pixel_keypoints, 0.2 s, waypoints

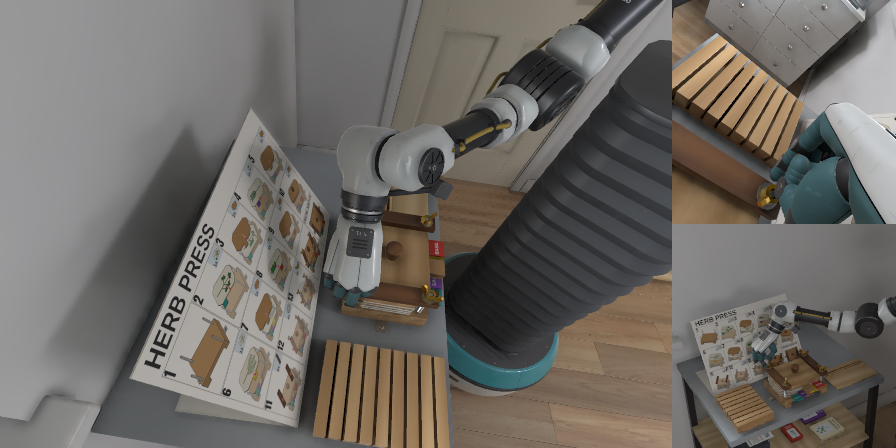R 35 108 536, -8 59 80, -11 80 -59, 0, tips 21 44 80, 17 47 124, 7 44 74, -10 41 66, -22 39 60. Base. Camera 608, 8 -59 -80

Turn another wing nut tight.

R527538502518588502515605502t500500500i500500500m500499501r500500501l500500500 B500500500
